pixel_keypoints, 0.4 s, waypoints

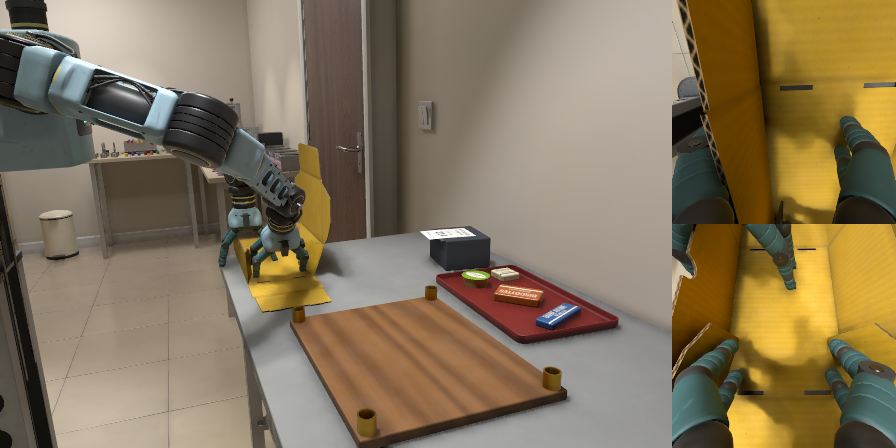R -136 94 1195, -13 68 72, 96 -10 28, 94, tips 19 -55 132, 19 55 132, -19 55 131, -19 -55 131. L -228 86 1312, 3 97 24, 97 -9 23, 112, tips 19 66 131, 19 -66 131, -19 -66 131, -19 66 131. Base. Camera 401, -4 -97 -24

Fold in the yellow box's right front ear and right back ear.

R446507500417564498467553500t499499499i500501500m500500500r500501500 L409485502434551501387555502t500496502i500500500m500500500r500490503 B500500500
